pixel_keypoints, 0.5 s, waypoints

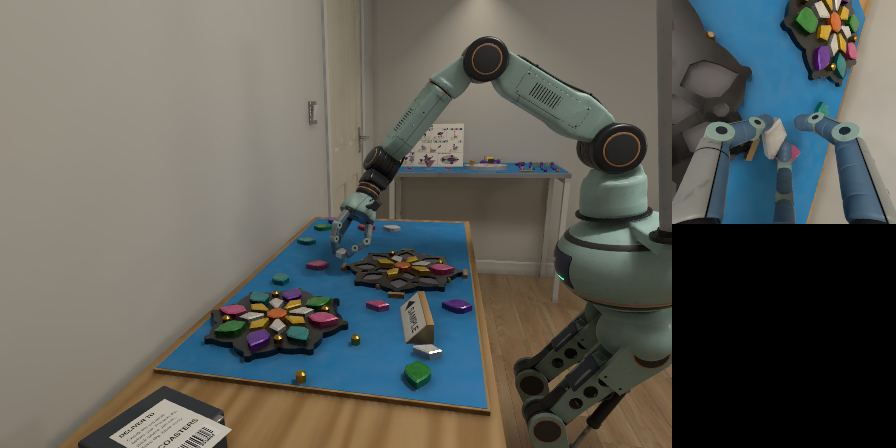R 11 61 1112, -43 87 -25, -90 -39 19, 30, tips 0 -22 147, 19 11 146, -21 13 147. Base. Camera 433, -3 -96 -26

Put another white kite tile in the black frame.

R575478464566548462549538458t500501499i500500500m501499499 B500500500
